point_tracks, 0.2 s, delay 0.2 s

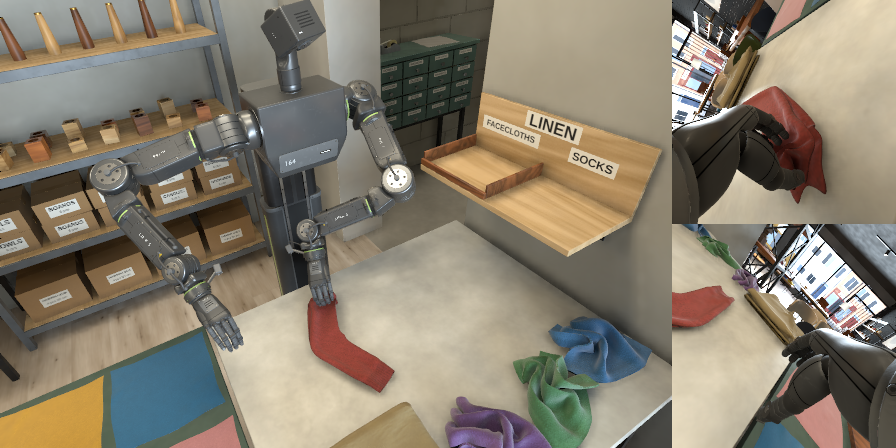R -256 272 977, 25 88 41, 65 16 -74, 71, tips 12 -3 105, 18 81 105, 3 81 105, -10 81 103, -23 79 90. L -44 216 1209, 25 79 56, -2 -57 82, 44, tips 12 -11 104, 18 -67 105, 4 -68 105, -11 -68 102, -23 -70 91. Base. Camera 907, -8 -81 -58
0: (210.8, 295.3, 0.928)
1: (221.2, 328.5, 1.010)
2: (238.3, 342.1, 0.943)
3: (0.012, -0.003, 0.105)
4: (0.018, 0.081, 0.105)
5: (0.003, 0.081, 0.105)
6: (-0.010, 0.081, 0.103)
7: (-0.023, 0.079, 0.090)
10: (308.7, 265.6, 1.141)
11: (320.3, 287.3, 1.235)
12: (320.1, 302.6, 1.183)
13: (0.012, -0.011, 0.104)
14: (0.018, -0.067, 0.105)
15: (0.004, -0.068, 0.105)
16: (-0.011, -0.068, 0.102)
17: (-0.023, -0.070, 0.091)
base: (0.000, 0.000, 0.000)

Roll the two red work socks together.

0: (210.7, 295.4, 0.928)
1: (221.1, 328.6, 1.010)
2: (238.2, 342.2, 0.943)
3: (0.012, -0.002, 0.105)
7: (-0.023, 0.081, 0.089)
10: (307.6, 258.6, 1.129)
11: (319.5, 281.9, 1.220)
12: (319.1, 296.8, 1.167)
14: (0.018, -0.068, 0.105)
